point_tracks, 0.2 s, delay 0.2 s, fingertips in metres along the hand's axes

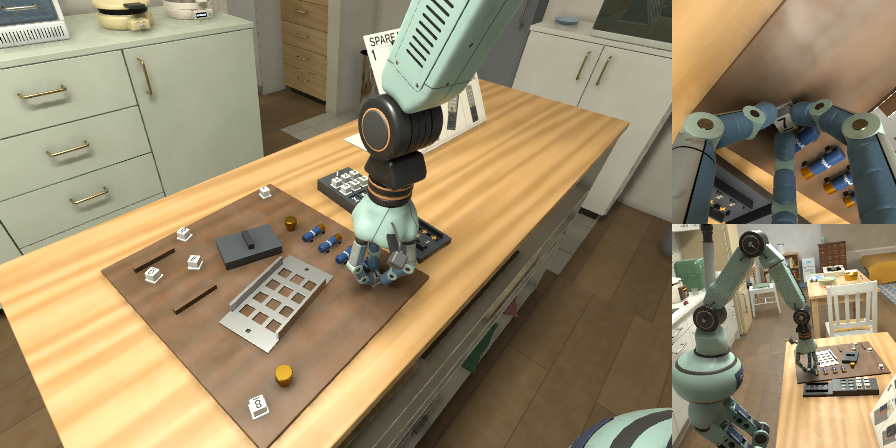R 64 77 600, -4 78 63, -89 -31 32, 16, tips 0 -15 146, 13 7 146, -15 9 146. Base. Camera 467, 4 -77 -63
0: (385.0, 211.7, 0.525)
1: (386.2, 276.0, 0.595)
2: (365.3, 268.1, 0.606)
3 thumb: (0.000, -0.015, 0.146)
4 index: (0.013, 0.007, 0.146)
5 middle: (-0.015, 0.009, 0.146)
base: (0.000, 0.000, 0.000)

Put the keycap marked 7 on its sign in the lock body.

0: (388.4, 180.4, 0.502)
1: (383.9, 249.7, 0.574)
2: (372.4, 244.4, 0.582)
3 thumb: (0.000, -0.012, 0.145)
4 index: (0.010, 0.006, 0.144)
5 middle: (-0.010, 0.006, 0.144)
